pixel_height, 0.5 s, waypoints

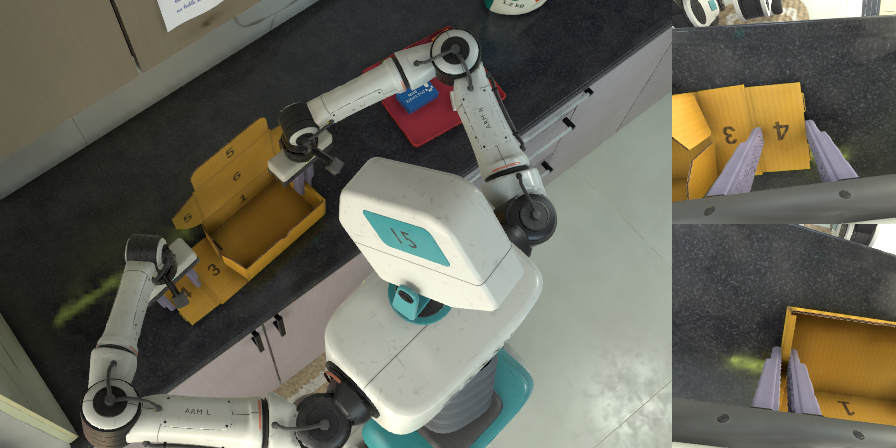R -76 1568 750, -1 100 1, -72 0 -69, 9. L -316 1596 526, 6 100 5, -72 8 -69, 57. Base. Camera 1619, 0 92 39, 100 0 0

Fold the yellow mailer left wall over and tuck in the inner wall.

R302186043499500499491 L185279055501500499498 B500500500
